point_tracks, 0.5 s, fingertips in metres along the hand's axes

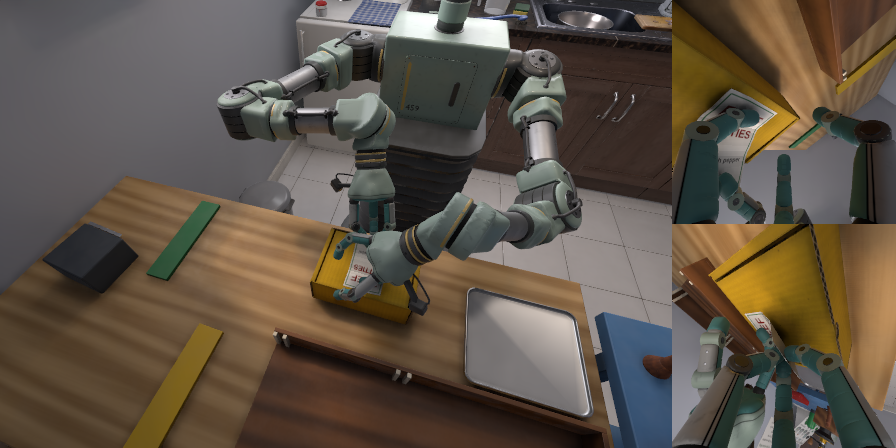R 76 37 615, 6 97 23, 94 -13 32, 0, tips 0 -6 146, 7 4 146, -6 3 146. L 26 100 578, -63 41 66, -38 57 -72, 70, tips 0 45 146, 34 -20 145, -39 -22 146. Base. Camera 630, 0 -61 -79
0: (370.3, 182.3, 0.588)
1: (367.7, 242.1, 0.612)
2: (376.5, 240.6, 0.618)
3 thumb: (0.000, -0.006, 0.146)
4 index: (0.007, 0.004, 0.146)
5 middle: (-0.006, 0.003, 0.146)
10: (396.2, 253.9, 0.499)
11: (339.6, 292.8, 0.546)
12: (356.1, 259.8, 0.611)
13 thumb: (0.000, 0.045, 0.146)
14 index: (0.034, -0.020, 0.145)
15 middle: (-0.039, -0.022, 0.146)
base: (0.000, 0.000, 0.000)

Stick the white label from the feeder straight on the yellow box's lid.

0: (370.0, 182.8, 0.587)
1: (366.8, 242.7, 0.611)
2: (376.8, 241.0, 0.618)
3 thumb: (0.000, 0.007, 0.139)
4 index: (-0.009, -0.006, 0.135)
5 middle: (0.009, -0.005, 0.135)
10: (395.8, 255.1, 0.502)
11: (338.6, 295.2, 0.546)
12: (356.5, 259.4, 0.616)
13 thumb: (0.000, 0.045, 0.147)
14 index: (0.045, -0.025, 0.148)
